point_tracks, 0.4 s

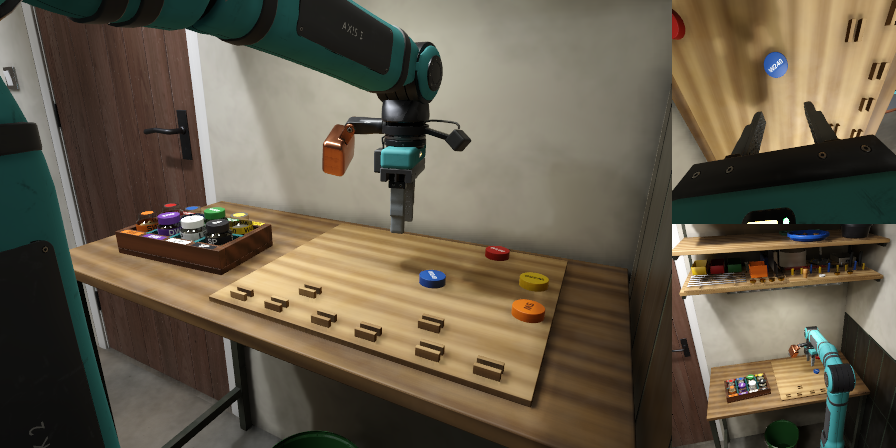R 108 -7 702, 2 95 31, -36 30 -88, 55. Camera 331, -2 -95 -31
0: (403.9, 144.1, 0.664)
1: (406.2, 212.1, 0.735)
2: (395.9, 225.5, 0.669)

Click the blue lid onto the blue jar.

0: (437.0, 176.0, 0.662)
1: (437.0, 241.3, 0.732)
2: (429.6, 257.6, 0.666)
